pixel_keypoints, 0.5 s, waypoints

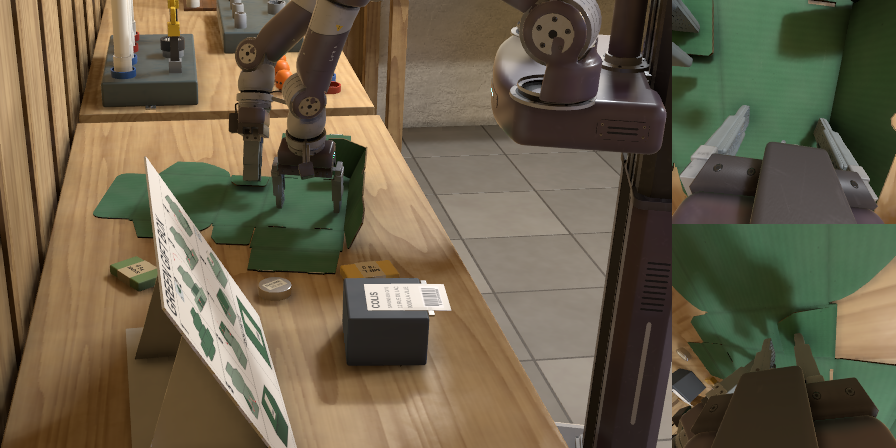R -158 -93 1969, -4 100 1, 5 0 100, 30. L -49 -41 1888, 2 78 63, 99 8 -13, 94. Base. Camera 1568, 2 -91 -42

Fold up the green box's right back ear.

R418310496413405497419404504 L469383499502468500440461499 B500500500
